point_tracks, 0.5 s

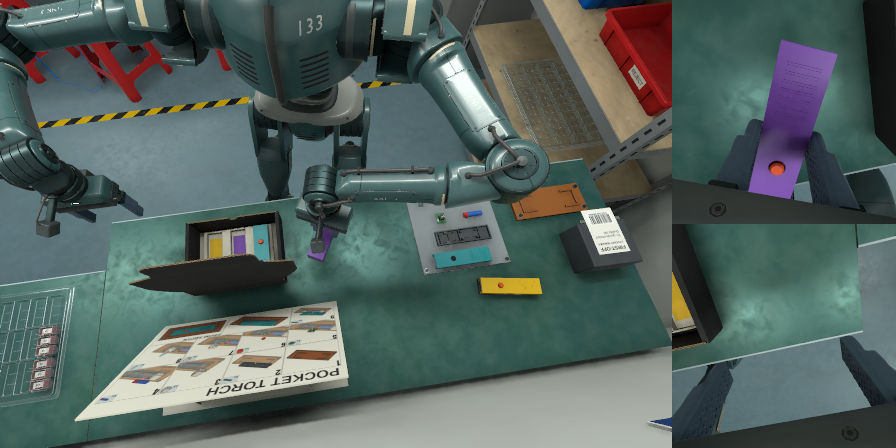R -488 -23 703, 1 36 93, -99 14 -4, 93. L -23 12 747, 1 37 93, -94 -31 13, 37. Base. Camera 819, -1 -35 -94
0: (70.6, 187.5, 0.591)
1: (139.3, 209.1, 0.706)
2: (87.0, 216.2, 0.701)
10: (322.9, 206.7, 0.635)
11: (313.6, 224.2, 0.751)
12: (336.7, 231.9, 0.743)
base: (0.000, 0.000, 0.000)

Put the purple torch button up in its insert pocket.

0: (70.7, 187.6, 0.592)
1: (139.4, 209.2, 0.706)
2: (87.1, 216.3, 0.701)
10: (262.6, 204.4, 0.635)
11: (263.3, 225.8, 0.747)
12: (283.6, 225.9, 0.747)
